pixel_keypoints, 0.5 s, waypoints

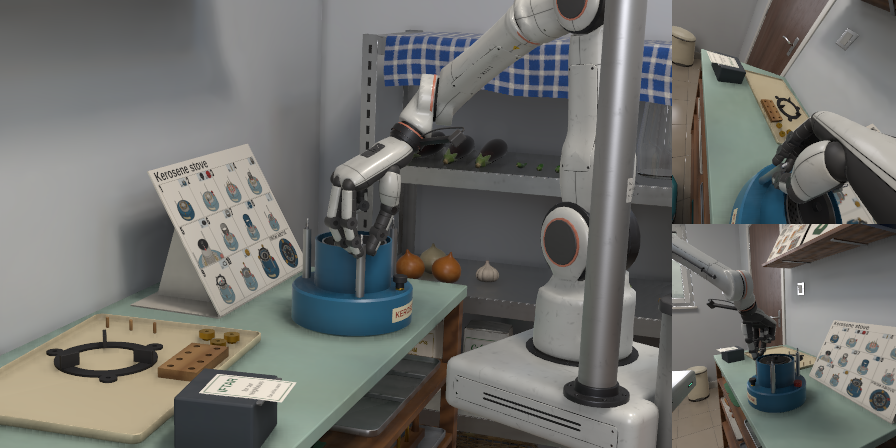R 47 37 1924, -7 98 19, -92 1 -39, 8, tips 21 51 176, 34 81 178, 9 80 178, -14 61 79, -31 60 72. Base. Camera 607, 2 -98 -21

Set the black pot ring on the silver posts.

R531429500537530502515530498t500493500i500508499m500507500r500497511l501496510 B500500500
